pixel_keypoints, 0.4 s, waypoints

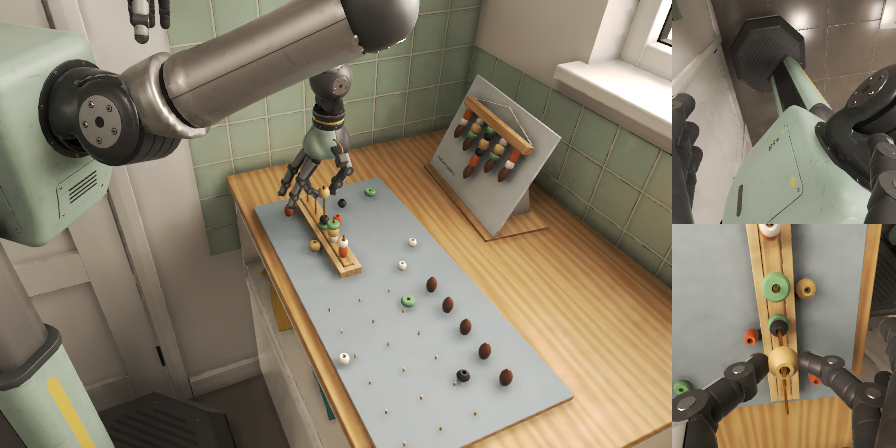R -25 -70 1038, -7 79 60, -91 19 -36, 19, tips 0 -20 144, 23 78 145, 0 17 146, -23 80 144. L -284 -299 764, -11 88 46, 23 47 -85, 126, tips 0 76 145, 23 -74 147, 0 -74 147, -23 -74 147. Camera 728, 1 -78 -63

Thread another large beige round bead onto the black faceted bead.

R490399530493472525482475530t500507498i500500500m500490496r500500500 L305103501306212501314191501
